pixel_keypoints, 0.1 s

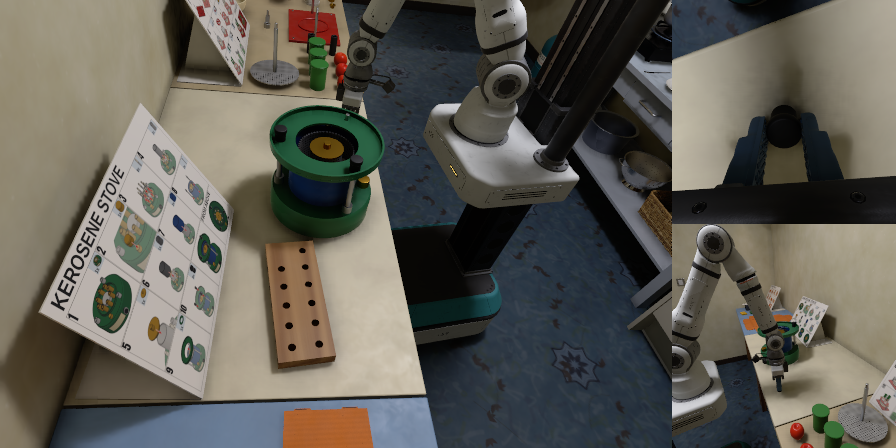R 34 -279 1206, -13 67 73, -16 71 -68, 24. Base. Camera 722, 13 -67 -73

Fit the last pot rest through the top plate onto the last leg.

R518291496512346490511352503 B500500500
